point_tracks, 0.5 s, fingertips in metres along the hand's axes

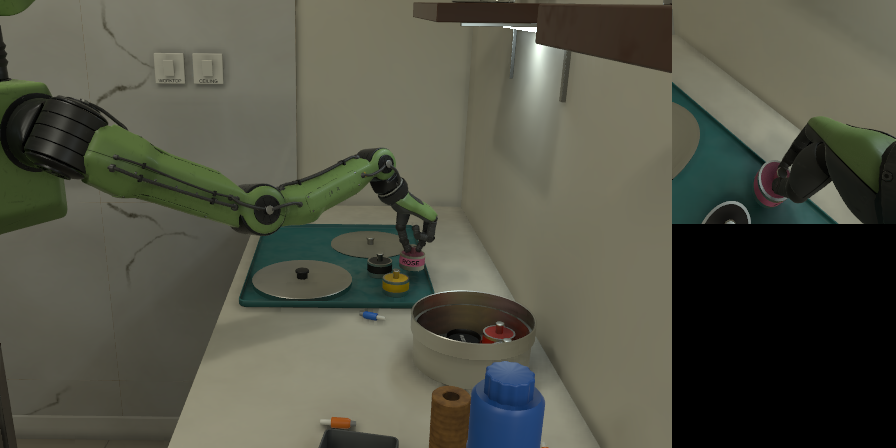R 171 49 1490, -4 92 39, 98 -3 17, 3, tips 15 33 124, 16 57 125, 7 44 72, -10 40 63. Base. Camera 585, 1 -95 -31
0: (417.9, 194.2, 1.443)
1: (408.2, 245.8, 1.488)
2: (418.2, 245.4, 1.492)
3 thumb: (0.015, 0.033, 0.124)
4 index: (0.016, 0.057, 0.125)
5 middle: (0.007, 0.044, 0.072)
6 ring: (-0.010, 0.040, 0.063)
base: (0.000, 0.000, 0.000)

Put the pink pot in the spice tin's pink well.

0: (412.7, 165.2, 1.375)
1: (404.2, 219.9, 1.422)
2: (413.7, 220.0, 1.423)
3 thumb: (0.015, 0.040, 0.123)
4 index: (0.017, 0.050, 0.124)
5 middle: (0.007, 0.044, 0.068)
6 ring: (-0.010, 0.041, 0.061)
